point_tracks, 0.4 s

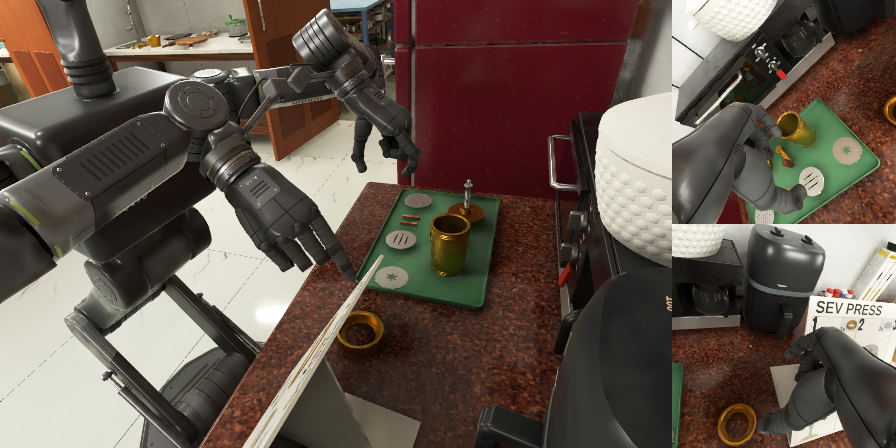R -11 38 506, 47 67 58, 49 34 -80, 55, tips 15 -1 125, 15 94 126, 6 44 73, -10 41 65, -21 39 59. L 81 -89 683, 9 81 57, -87 -22 45, 42, tips 16 -7 121, 15 -84 117, 6 -43 74, -10 -41 66, -21 -39 59. Base. Camera 513, -10 -82 -57
0: (271.9, 183.3, 0.437)
1: (312.6, 242.1, 0.536)
2: (341.9, 266.7, 0.476)
3: (0.015, -0.001, 0.125)
4: (0.015, 0.094, 0.126)
5: (0.006, 0.044, 0.073)
6: (-0.010, 0.041, 0.065)
7: (-0.021, 0.039, 0.059)
10: (381.4, 98.2, 0.614)
11: (366.6, 166.5, 0.697)
12: (401.1, 172.4, 0.669)
13: (0.016, -0.007, 0.121)
14: (0.015, -0.084, 0.117)
15: (0.006, -0.043, 0.074)
16: (-0.010, -0.041, 0.066)
17: (-0.021, -0.039, 0.059)
base: (0.000, 0.000, 0.000)

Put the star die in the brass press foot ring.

0: (241.9, 237.2, 0.506)
1: (301.1, 271.6, 0.600)
2: (313.5, 304.5, 0.531)
3: (0.015, -0.004, 0.125)
4: (0.015, 0.097, 0.126)
5: (0.006, 0.044, 0.074)
6: (-0.010, 0.041, 0.066)
7: (-0.021, 0.039, 0.060)
10: (387.1, 160.0, 0.612)
11: (372.7, 221.9, 0.693)
12: (406.7, 229.0, 0.667)
13: (0.015, -0.009, 0.117)
15: (0.006, -0.044, 0.074)
16: (-0.010, -0.040, 0.065)
